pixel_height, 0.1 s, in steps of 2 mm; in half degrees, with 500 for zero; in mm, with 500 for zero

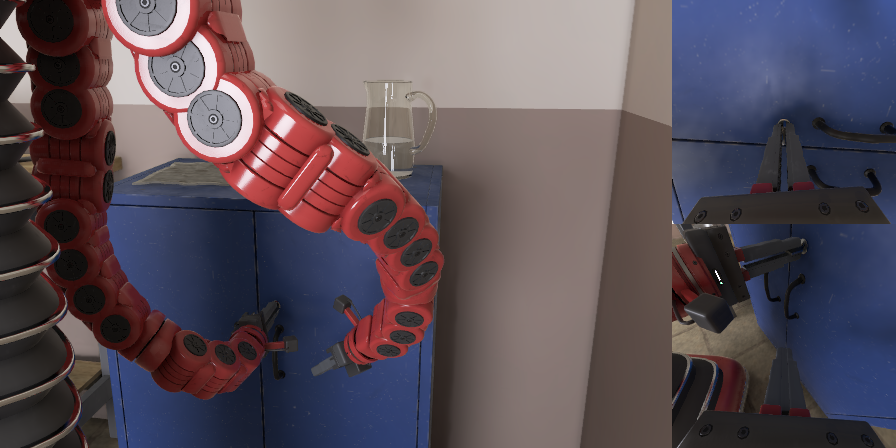R -36 588 1035, -53 64 56, 76 7 65, 0. L -137 519 1161, 18 0 98, 16 99 -3, 5. Camera 1187, 0 27 96, 100 1 0

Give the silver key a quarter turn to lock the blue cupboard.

R318369300 L271309334500500499524
